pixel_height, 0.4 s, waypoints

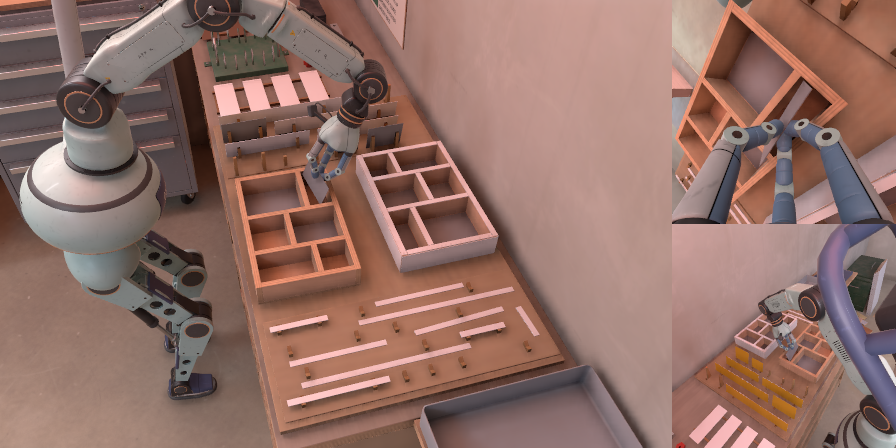R -42 978 1110, -43 89 -15, 82 46 34, 0, tips 0 -9 146, 6 4 146, -6 4 146. Base. Camera 1079, 0 72 70, 100 0 0

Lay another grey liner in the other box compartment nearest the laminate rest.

R314181081500518500500t500508496i490494494m510494494 B500500500
